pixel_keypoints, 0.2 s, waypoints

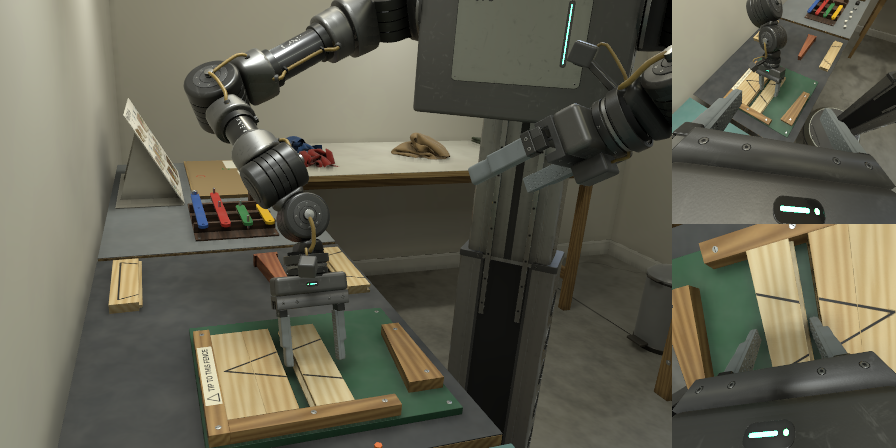R -32 197 868, 9 99 -8, -95 7 -30, 69. L 206 -55 683, -64 36 68, 74 4 67, 110. Base. Camera 1361, 4 -95 -32

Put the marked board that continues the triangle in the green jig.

R472553502 L767359500 B500500500
